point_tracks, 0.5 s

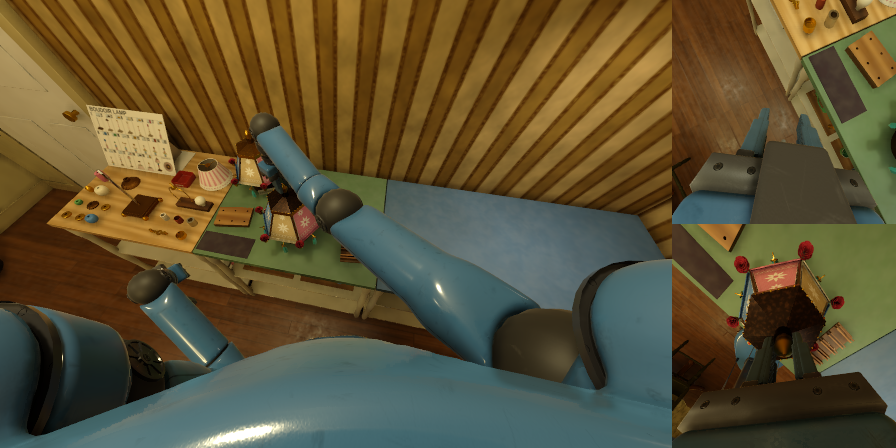R -182 -129 771, 1 53 85, 66 -64 40, 25. L -504 169 703, -40 13 91, 73 -56 40, 41. Base. Camera 885, 0 -54 -84
0: (273.6, 158.3, 0.670)
1: (277.0, 189.2, 0.762)
2: (286.9, 181.7, 0.780)
10: (162.9, 280.6, 0.594)
11: (184.2, 270.4, 0.715)
12: (164.4, 283.2, 0.691)
base: (0.000, 0.000, 0.000)

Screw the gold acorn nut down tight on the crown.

0: (273.7, 158.3, 0.670)
1: (275.4, 190.6, 0.760)
2: (288.6, 180.6, 0.783)
10: (162.9, 280.5, 0.594)
11: (184.2, 270.4, 0.716)
12: (164.4, 283.2, 0.691)
